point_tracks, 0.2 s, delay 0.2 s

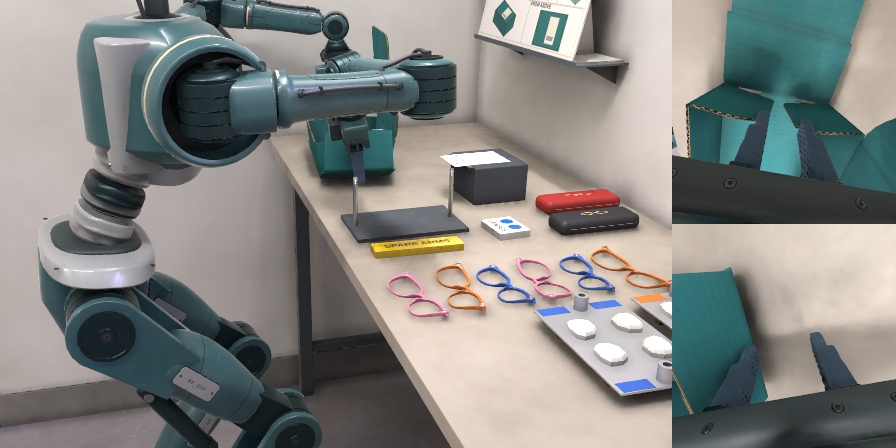R 41 -110 1479, 11 81 58, 14 57 -81, 53. L 16 -260 1779, 8 93 36, 99 -12 7, 30. Base. Camera 484, -1 -93 -36
0: (350.1, 113.5, 1.409)
1: (352.9, 158.3, 1.508)
2: (358.8, 177.0, 1.449)
10: (337.6, 63.5, 1.736)
11: (352.1, 112.9, 1.781)
12: (331.3, 115.2, 1.777)
base: (0.000, 0.000, 0.000)

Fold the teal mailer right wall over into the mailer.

0: (345.3, 86.1, 1.435)
1: (347.8, 130.5, 1.539)
2: (354.5, 150.4, 1.471)
10: (339.5, 72.9, 1.745)
11: (348.4, 122.7, 1.789)
12: (334.5, 123.6, 1.786)
